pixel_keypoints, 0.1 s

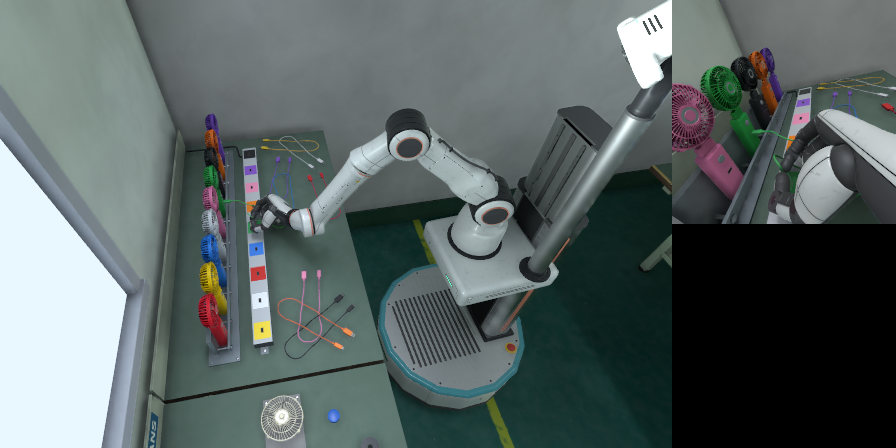R -299 -6 1417, -78 44 44, -8 -77 63, 0, tips 27 53 153, 26 78 157, 9 64 89, -14 61 79, -31 59 72. Base. Camera 1137, -1 -64 -77

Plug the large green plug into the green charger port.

R440475505416504503416494508t501518491i503480488m500500500r500500500l501500500 B500500500
